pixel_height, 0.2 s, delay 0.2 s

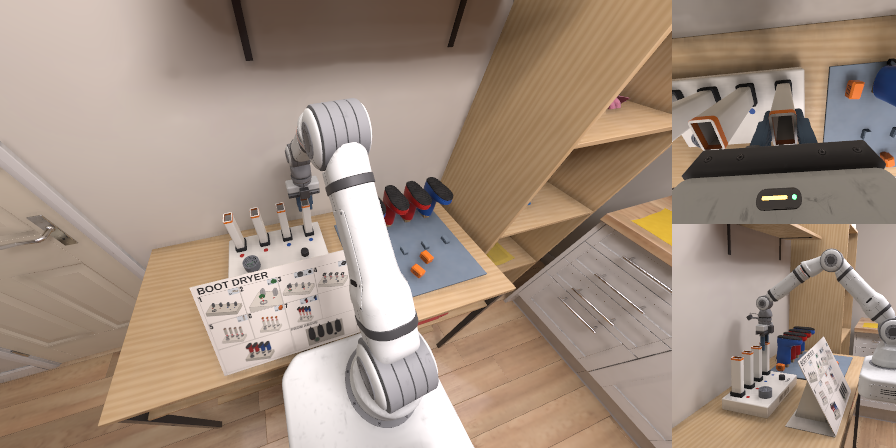R -118 595 644, 0 100 0, 96 0 29, 30. Base. Head -17 47. Camera 792, 0 73 68, 100 0 0

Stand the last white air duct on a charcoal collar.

R304206196500500500512 B500500500
